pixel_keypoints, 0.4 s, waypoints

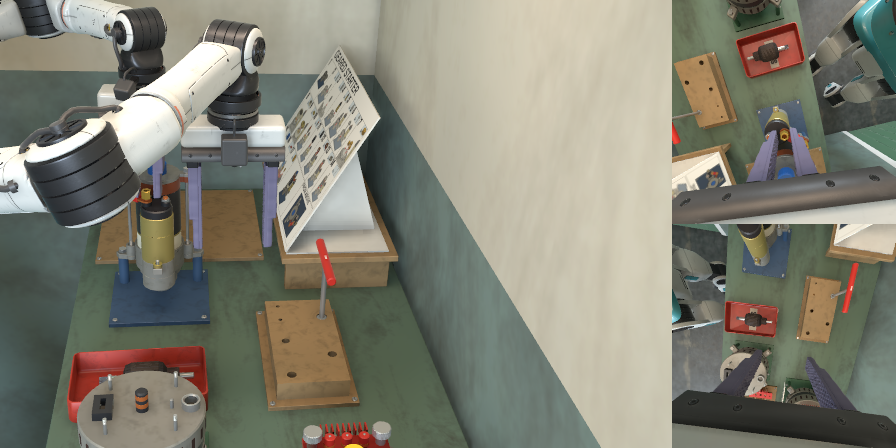R -139 16 1136, -6 88 47, 99 -2 16, 80. L -304 -58 1363, -7 88 47, -100 -3 -8, 23. Base. Camera 846, 7 -88 -47

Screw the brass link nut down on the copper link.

R397394500 L308341500302452489321439511 B500500500
